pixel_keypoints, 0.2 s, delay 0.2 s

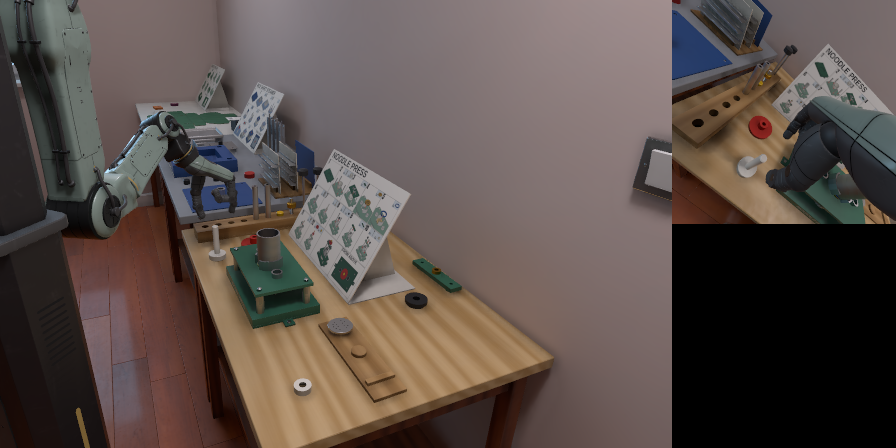R -320 -38 1272, -1 93 37, 85 -19 49, 41, tips 20 15 149, 19 97 150, 8 53 90, -13 48 80. Base. Camera 1397, 3 -91 -40

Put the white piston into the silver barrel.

R376424511370490514389483511t500500500i500500500m500500500r500500499 B500500500
